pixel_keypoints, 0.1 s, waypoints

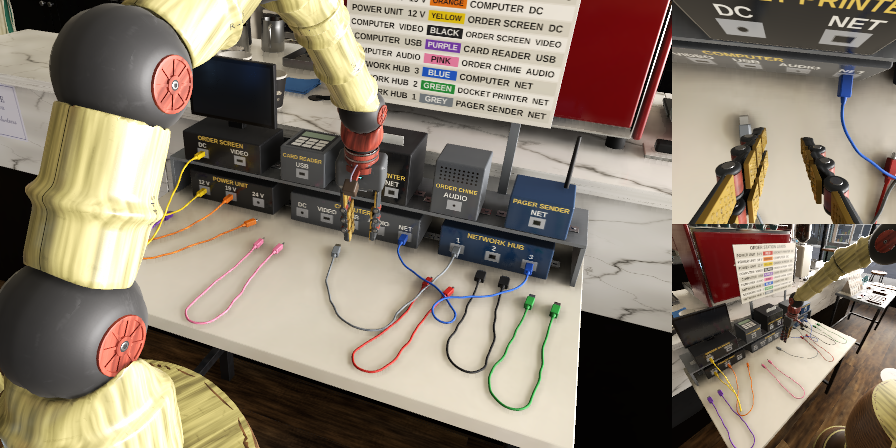R 52 10 1175, 2 75 66, 97 14 -20, 36. Base. Camera 682, 3 -86 -51

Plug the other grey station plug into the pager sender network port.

R504437504491504504517510505 B499500500
